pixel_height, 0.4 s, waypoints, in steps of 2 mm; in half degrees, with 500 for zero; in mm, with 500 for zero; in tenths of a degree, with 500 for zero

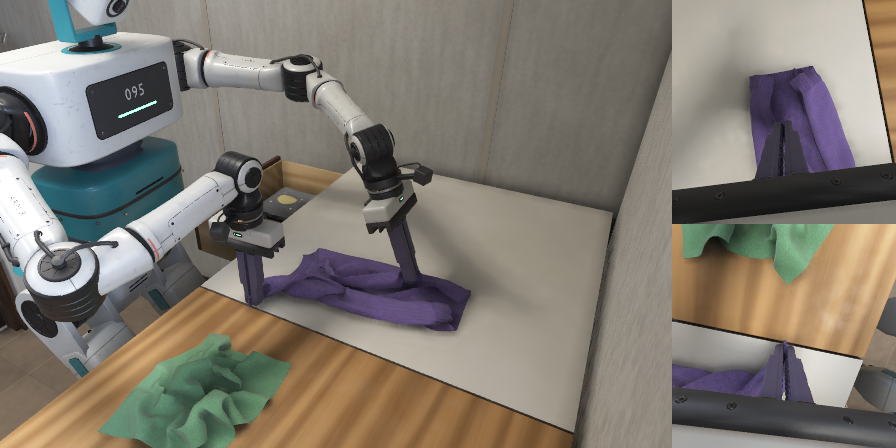R -159 604 751, 1 100 0, -90 1 43, 5. L 140 568 774, 30 94 -17, -47 -1 -88, 4. Base. Camera 1417, 0 51 86, 100 1 0

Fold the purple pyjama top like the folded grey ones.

R253295406500500500499 L413279418500503497499 B500500500
